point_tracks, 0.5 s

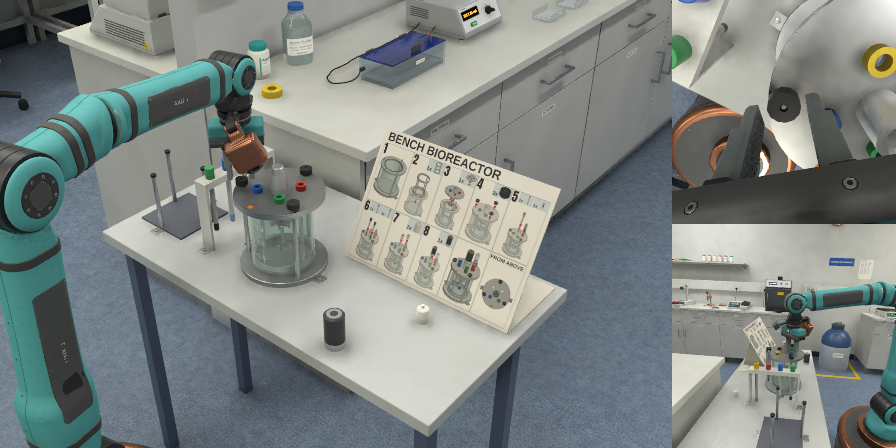R -202 -109 1734, 3 84 54, 100 -6 3, 35. Camera 1072, -3 -84 -55
0: (234.4, 120.4, 1.669)
1: (226.8, 172.5, 1.733)
2: (252.9, 171.1, 1.735)

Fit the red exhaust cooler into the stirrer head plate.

0: (217.9, 94.4, 1.685)
1: (230.1, 152.9, 1.715)
2: (244.1, 140.8, 1.758)
